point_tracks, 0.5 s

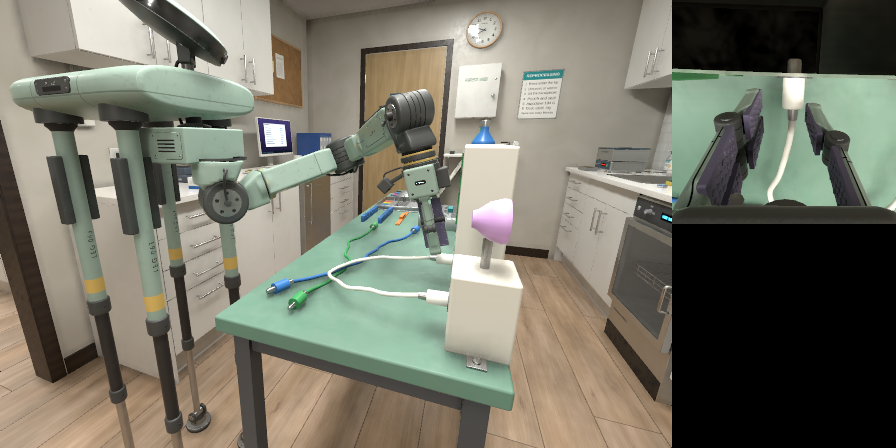R 191 33 607, 24 96 16, -35 24 -91, 38. Base. Camera 1154, 0 -97 -26
0: (421.7, 179.2, 0.587)
1: (434.9, 235.8, 0.633)
2: (433.0, 244.5, 0.581)
base: (0.000, 0.000, 0.000)

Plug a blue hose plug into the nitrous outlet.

0: (413.3, 156.6, 0.661)
1: (419.0, 207.2, 0.722)
2: (428.5, 213.0, 0.667)
